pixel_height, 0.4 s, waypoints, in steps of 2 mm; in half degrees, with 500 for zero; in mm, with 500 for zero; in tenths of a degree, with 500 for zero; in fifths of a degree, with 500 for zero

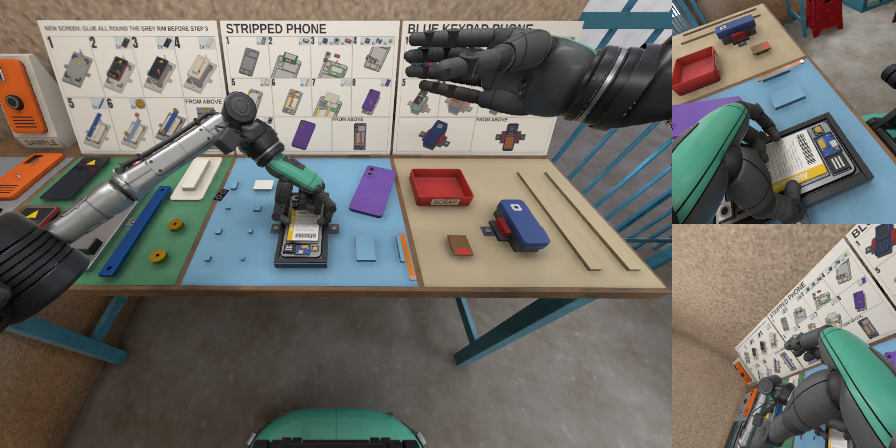R 99 84 299, -100 1 0, 1 10 100, 96, tips 15 -12 123, 21 106 124, 4 106 125, -13 107 122, -28 104 102. L -62 371 310, -2 92 -39, -100 -1 2, 33, tips 16 -14 111, 15 -79 111, 6 -46 63, -10 -43 57, -22 -42 51. Base. Head 0 38. Camera 1220, 0 76 64, 100 0 0

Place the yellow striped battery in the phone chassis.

R430054569 L303225423500500500502t500501502i500499502m500501501r500500500l500500500 B500500500 E503499
